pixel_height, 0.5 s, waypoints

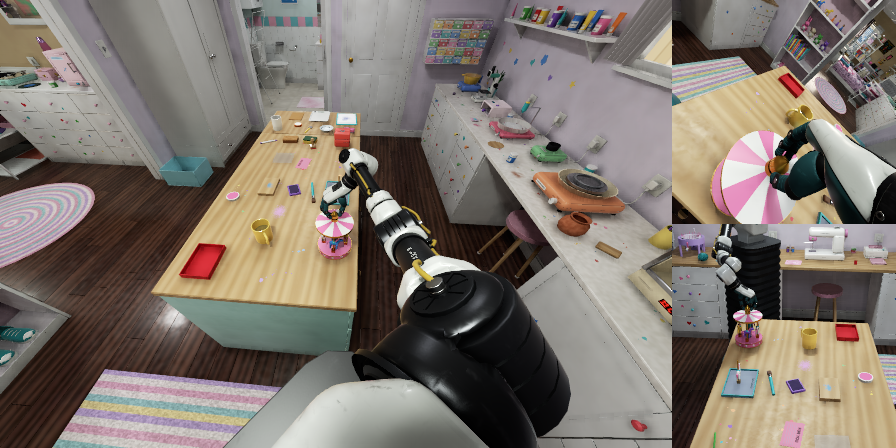R -7 600 618, 1 100 0, -99 1 -13, 22, tips 16 26 125, 24 63 125, 6 64 125, -10 43 56, -22 42 51. Base. Head -44 47. Camera 803, 0 73 69, 100 0 0

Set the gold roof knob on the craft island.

R333213203500571500511t499496500i500508500m500506500r500498507l500498505 B500500500
